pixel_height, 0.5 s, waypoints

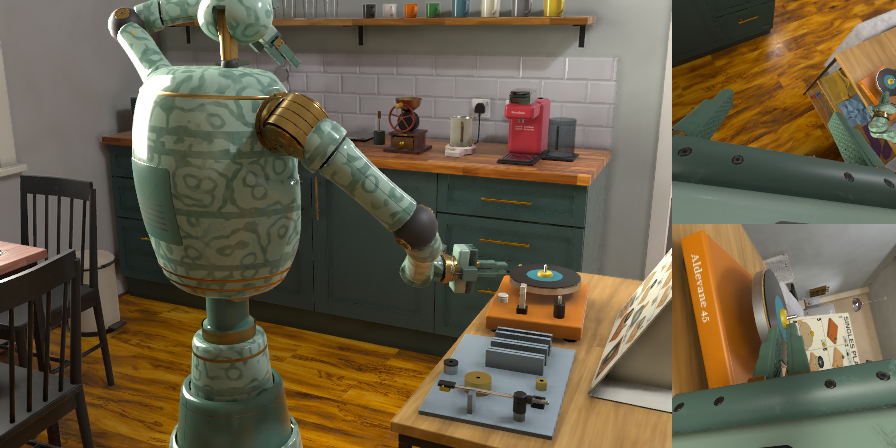R 393 619 1745, 98 8 16, 8 -100 -3, 8. L -136 142 2144, 62 73 28, 41 0 -91, 110. Base. Camera 724, 0 28 96, 100 1 0

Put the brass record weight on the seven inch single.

R475268132556534511501 L287060582
